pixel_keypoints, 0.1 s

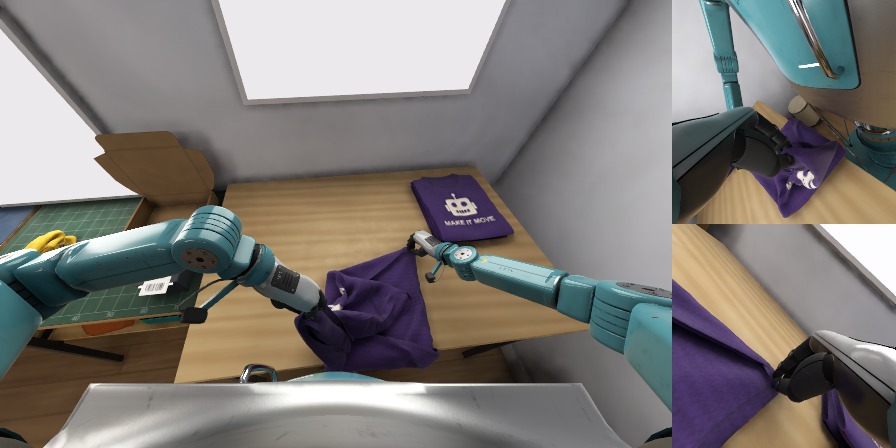R 267 89 785, -10 39 92, -34 -88 33, 0, tips 16 43 122, 21 54 126, 5 53 125. L -64 166 427, 0 62 79, -99 -13 10, 0, tips 13 -43 123, 21 -56 125, 5 -56 125. Base. Head 0 52. Camera 689, 0 -62 -79

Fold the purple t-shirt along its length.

R601524494585544495582536495t500496502i500499499m500500500 L457591500460627500471629500t507465479i499525487m500512493 B499508517
